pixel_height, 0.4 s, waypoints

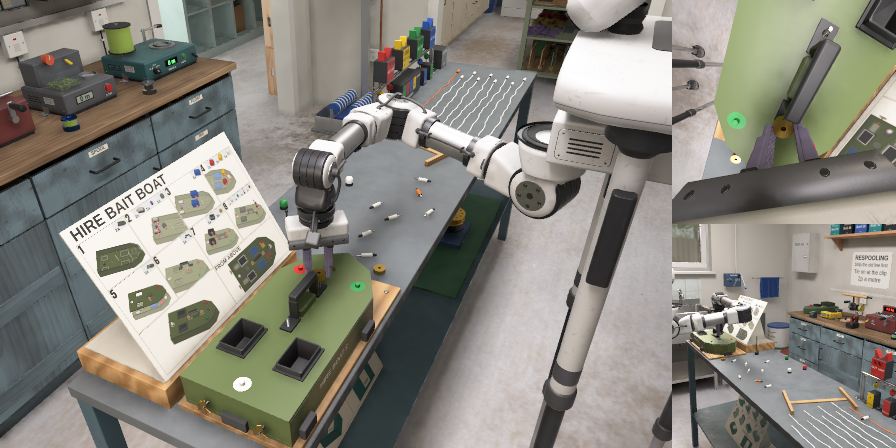R -46 671 861, 0 100 0, -98 0 -19, 26. Base. Camera 790, -1 55 84, 100 2 0

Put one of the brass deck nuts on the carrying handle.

R318274111500500500474 B500500500
